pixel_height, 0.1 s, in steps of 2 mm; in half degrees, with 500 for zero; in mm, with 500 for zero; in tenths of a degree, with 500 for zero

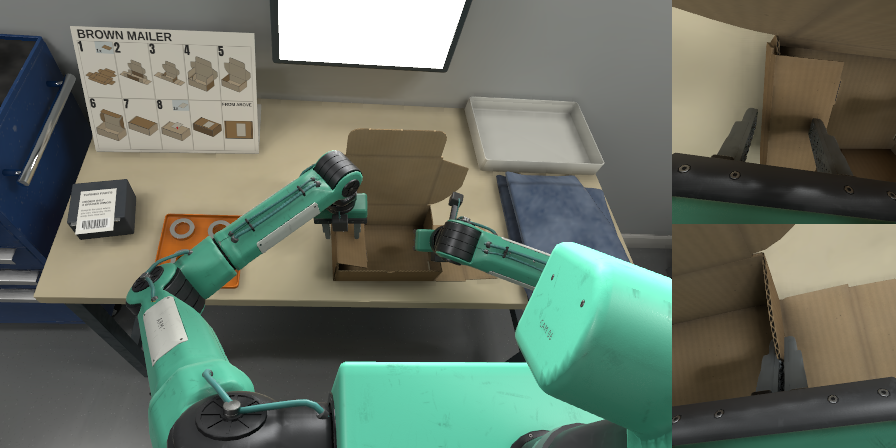R 296 905 549, 0 85 52, 100 0 0, 3. L 84 858 532, 13 99 1, 99 -13 -3, 54. Base. Camera 1733, 7 84 54, 100 -8 0

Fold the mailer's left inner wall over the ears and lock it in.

R426239412500500500497 L341231436501500502497 B500500500
